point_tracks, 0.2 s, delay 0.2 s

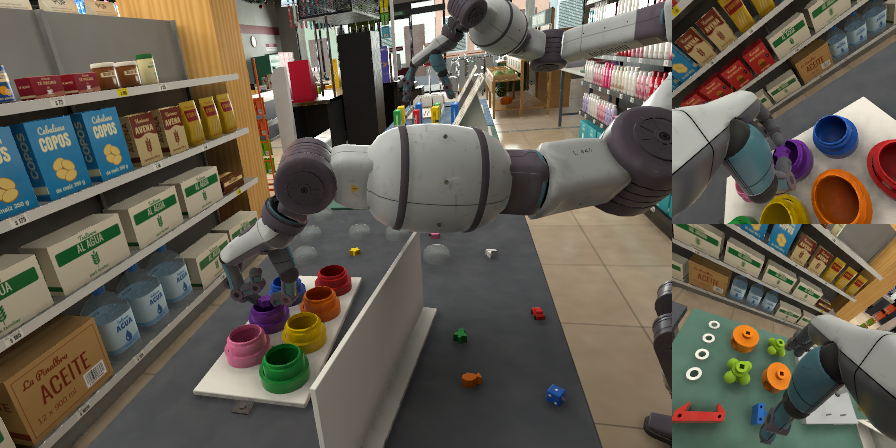R 280 -392 1310, 12 93 35, -80 -12 58, 119, tips 21 -14 152, 30 130 154, 6 130 155. L -117 133 705, 12 93 36, 95 0 -30, 9, tips 24 -36 133, 27 -75 136, 8 -55 79. Base. Camera 402, -12 -93 -35
0: (425.2, 51.6, 1.268)
1: (448.9, 92.5, 1.270)
2: (406.4, 95.1, 1.351)
3: (0.021, -0.014, 0.152)
4: (0.030, 0.130, 0.154)
5: (0.006, 0.130, 0.155)
10: (249.7, 237.2, 0.662)
11: (271.5, 305.0, 0.700)
12: (255.4, 304.0, 0.709)
13: (0.024, -0.036, 0.133)
14: (0.027, -0.075, 0.136)
15: (0.008, -0.055, 0.079)
base: (0.000, 0.000, 0.000)

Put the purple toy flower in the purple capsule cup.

0: (425.3, 51.6, 1.268)
1: (449.0, 92.5, 1.270)
2: (406.4, 95.1, 1.351)
10: (248.8, 230.7, 0.659)
11: (273.4, 299.3, 0.696)
12: (251.9, 298.2, 0.707)
13: (0.024, -0.028, 0.134)
14: (0.025, -0.084, 0.135)
15: (0.008, -0.055, 0.083)
